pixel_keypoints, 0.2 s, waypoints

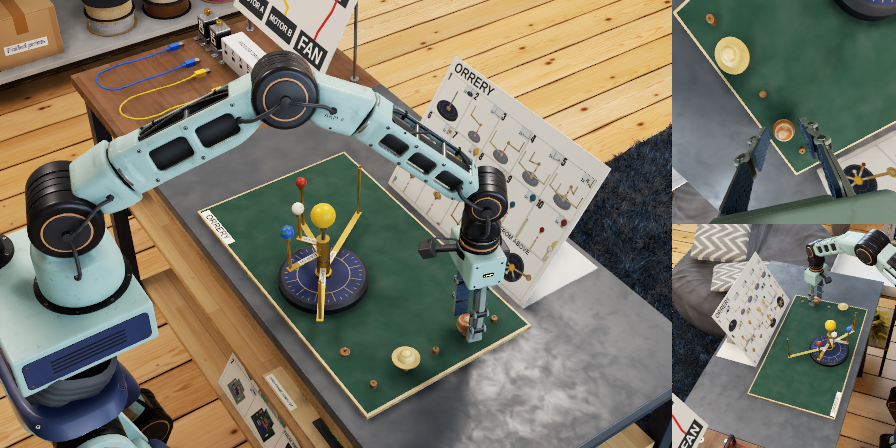R 227 162 1573, 0 74 67, -27 -65 71, 52. Base. Camera 1242, 1 -74 -68

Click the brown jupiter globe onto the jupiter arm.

R636568503637663503622618503 B500500500
